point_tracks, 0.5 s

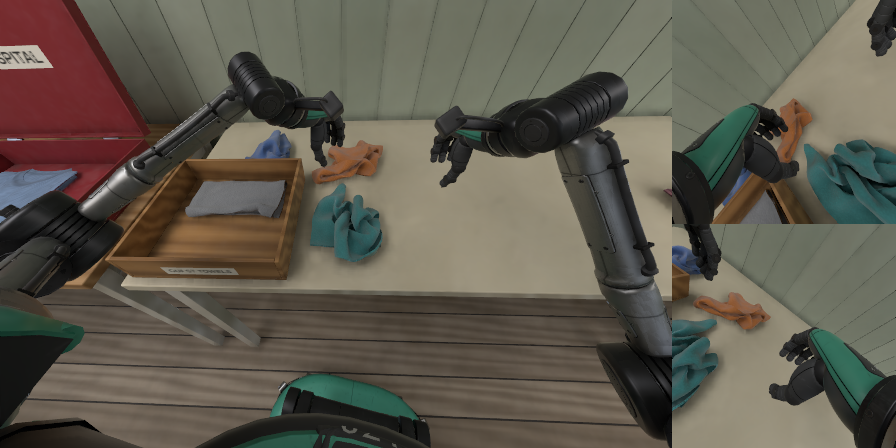R 209 -110 444, -3 47 88, 0 -88 47, 47, tips 15 16 125, 21 78 125, 4 78 125, -13 79 121, -28 81 109. L -12 -162 498, 17 51 84, -45 80 -39, 51, tips 15 -14 124, 21 -79 125, 4 -80 125, -13 -80 122, -27 -82 109. Base. Head 12 42. Camera 465, -3 -63 -77
0: (475.4, 112.8, 0.338)
1: (444.3, 180.9, 0.429)
2: (436.7, 154.9, 0.460)
3: (0.015, 0.016, 0.125)
4: (0.021, 0.078, 0.125)
5: (0.004, 0.078, 0.125)
6: (-0.013, 0.079, 0.121)
7: (-0.028, 0.081, 0.109)
10: (316.7, 96.9, 0.397)
11: (322.1, 161.0, 0.485)
12: (336.8, 139.6, 0.512)
13: (0.015, -0.014, 0.124)
14: (0.021, -0.079, 0.125)
15: (0.004, -0.080, 0.125)
16: (-0.013, -0.080, 0.122)
17: (-0.027, -0.082, 0.109)
base: (0.000, 0.000, 0.000)
head: (0.210, 0.734)

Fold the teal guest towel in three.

0: (445.0, 122.3, 0.337)
1: (422.6, 190.8, 0.423)
2: (412.8, 164.9, 0.457)
3: (0.015, 0.015, 0.125)
10: (318.3, 94.2, 0.426)
11: (318.3, 155.8, 0.512)
12: (340.2, 139.6, 0.534)
13: (0.015, -0.013, 0.124)
14: (0.021, -0.080, 0.125)
16: (-0.013, -0.081, 0.122)
17: (-0.028, -0.083, 0.109)
head: (0.209, 0.732)
